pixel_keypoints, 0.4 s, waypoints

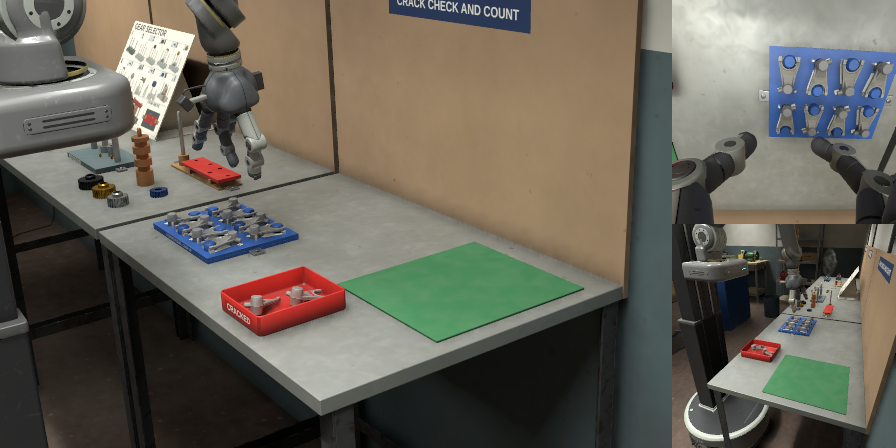R -170 -115 1759, 13 90 42, -54 -29 79, 59, tips 0 -42 176, 30 124 158, 0 41 178, -30 123 158. Base. Camera 652, -5 -94 -34

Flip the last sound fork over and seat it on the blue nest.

R393306496415409494393392497t500499500i500501499m500500500r500501499 B500500500
